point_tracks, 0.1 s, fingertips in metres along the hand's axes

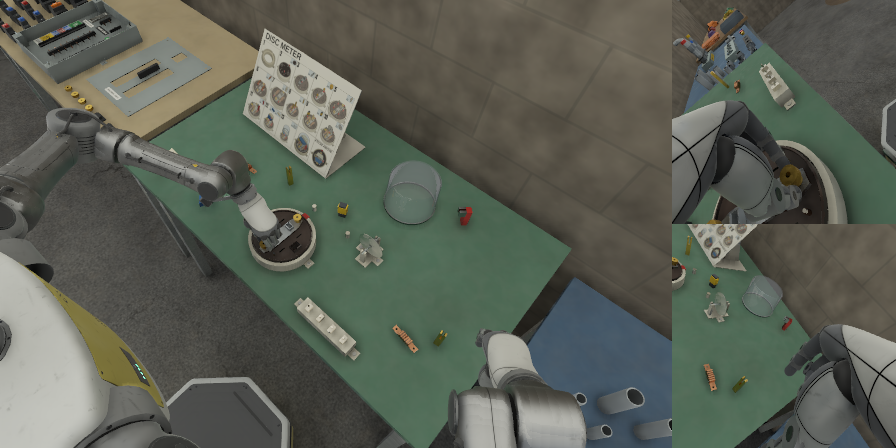R 248 250 711, -1 54 84, 23 -82 53, 54, tips 11 2 134, 16 99 135, 7 47 80, -11 43 71. L -195 50 1125, 0 52 85, -70 -61 37, 9, tips 16 -33 134, 16 -70 136, 7 -47 80, -11 -43 72. Base. Camera 1044, 1 -54 -84
0: (503.3, 348.4, 0.610)
1: (477.7, 390.4, 0.691)
2: (479.6, 347.0, 0.730)
3 thumb: (0.011, 0.002, 0.134)
4 index: (0.016, 0.099, 0.135)
5 middle: (0.007, 0.047, 0.080)
6 ring: (-0.011, 0.043, 0.071)
10: (256.4, 218.0, 1.023)
11: (259.9, 238.2, 1.131)
12: (266.8, 244.8, 1.120)
13 thumb: (0.016, -0.033, 0.134)
14 index: (0.016, -0.070, 0.136)
15 middle: (0.007, -0.047, 0.080)
16 ring: (-0.011, -0.043, 0.072)
base: (0.000, 0.000, 0.000)

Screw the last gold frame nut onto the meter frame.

0: (503.5, 349.3, 0.609)
1: (477.8, 391.2, 0.690)
2: (479.7, 347.6, 0.729)
6 ring: (-0.011, 0.043, 0.070)
10: (256.5, 217.5, 1.020)
11: (262.6, 238.3, 1.127)
12: (263.9, 244.5, 1.117)
13 thumb: (0.017, -0.041, 0.132)
14 index: (0.017, -0.063, 0.134)
15 middle: (0.007, -0.047, 0.078)
16 ring: (-0.011, -0.043, 0.070)
